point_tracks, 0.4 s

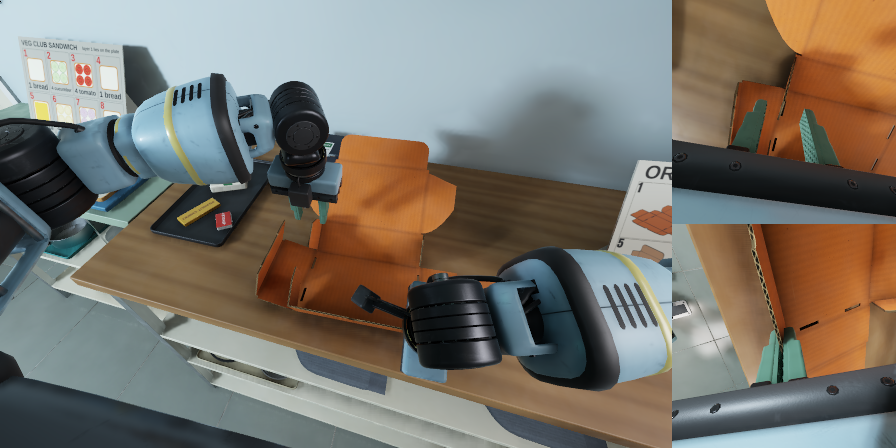R 122 173 451, 8 39 92, 19 -91 37, 2. L -48 -18 539, 1 57 82, 98 16 -12, 38. Base. Camera 492, 0 -70 -71
0: (428.2, 327.2, 0.341)
1: (410.5, 338.4, 0.447)
2: (411.8, 323.7, 0.456)
10: (303.9, 167.5, 0.440)
11: (324.8, 215.8, 0.535)
12: (295.4, 210.9, 0.542)
base: (0.000, 0.000, 0.000)

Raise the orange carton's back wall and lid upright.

0: (428.0, 327.1, 0.341)
1: (410.6, 337.7, 0.448)
2: (411.8, 324.5, 0.455)
10: (307.4, 186.6, 0.477)
11: (324.9, 228.8, 0.572)
12: (300.3, 224.4, 0.579)
base: (0.000, 0.000, -0.001)
